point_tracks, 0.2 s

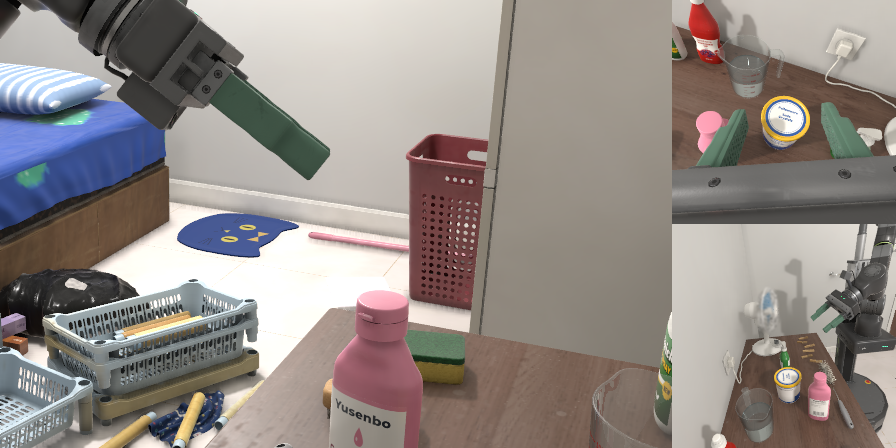R -19 -45 597, 78 62 7, 1 10 -99, 66. Camera 496, 5 -95 -32
0: (153.5, 30.2, 0.589)
1: (306.7, 149.9, 0.640)
2: (303.2, 154.0, 0.554)

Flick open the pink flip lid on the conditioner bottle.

0: (160.0, 50.9, 0.634)
1: (317.8, 147.9, 0.674)
2: (296.1, 159.5, 0.589)
